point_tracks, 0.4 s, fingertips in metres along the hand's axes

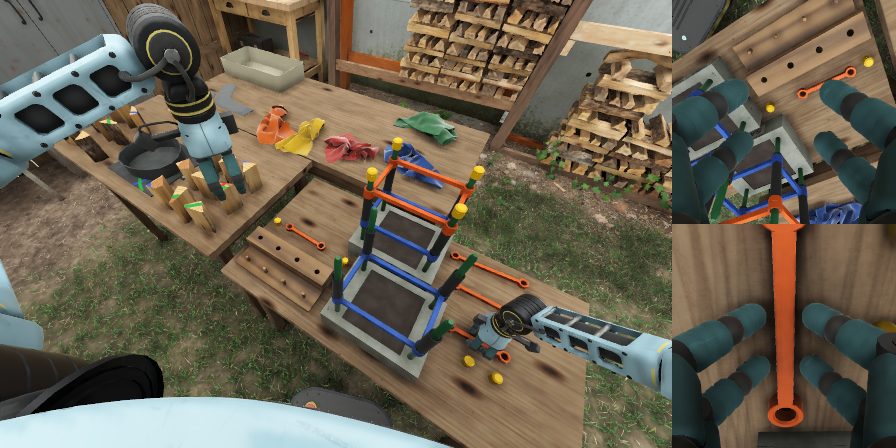R 401 326 725, 0 61 79, -54 67 -51, 20, tips 19 -18 131, 19 18 131, -19 18 131, -19 -17 131. L -204 -81 482, 0 61 80, -46 -71 54, 40, tips 19 28 131, 19 -28 131, -19 -28 131, -19 28 131. Base. Camera 798, 0 -60 -80
0: (499.0, 326.4, 0.629)
1: (479.1, 332.4, 0.735)
2: (475.5, 345.1, 0.714)
3 thumb: (0.019, -0.018, 0.131)
4 index: (0.019, 0.018, 0.131)
5 middle: (-0.019, 0.018, 0.131)
6 ring: (-0.019, -0.017, 0.131)
10: (199.0, 121.0, 0.386)
11: (222.7, 170.3, 0.498)
12: (230.0, 190.2, 0.466)
13 thumb: (0.019, 0.028, 0.131)
14 index: (0.019, -0.028, 0.131)
15 middle: (-0.019, -0.028, 0.131)
16 ring: (-0.019, 0.028, 0.131)
base: (0.000, 0.000, 0.000)

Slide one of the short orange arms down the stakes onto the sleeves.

0: (497.1, 327.7, 0.637)
1: (477.3, 334.9, 0.740)
2: (474.6, 344.3, 0.725)
3 thumb: (0.019, -0.012, 0.131)
4 index: (0.019, 0.013, 0.131)
5 middle: (-0.019, 0.012, 0.131)
6 ring: (-0.019, -0.010, 0.131)
10: (199.0, 121.0, 0.386)
11: (222.7, 170.4, 0.498)
12: (230.0, 190.2, 0.466)
